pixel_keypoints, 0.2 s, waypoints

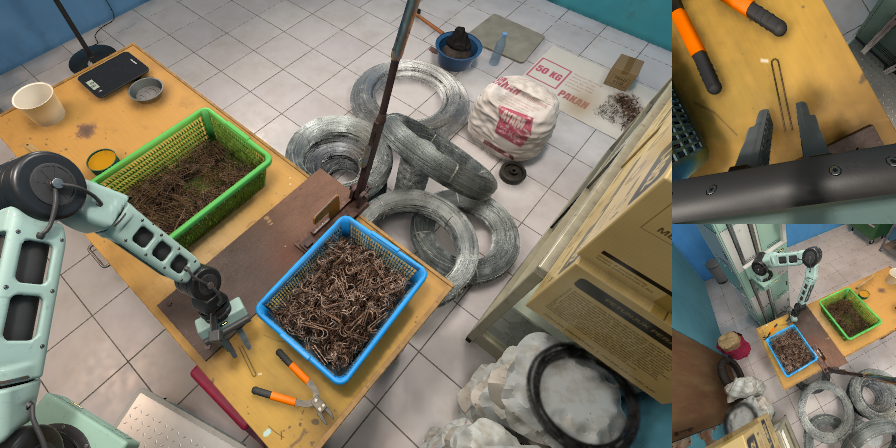R -233 300 958, 27 81 52, -85 46 -26, 26. Camera 996, -1 -51 -86

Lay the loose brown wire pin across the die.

R385635510413677510396692510
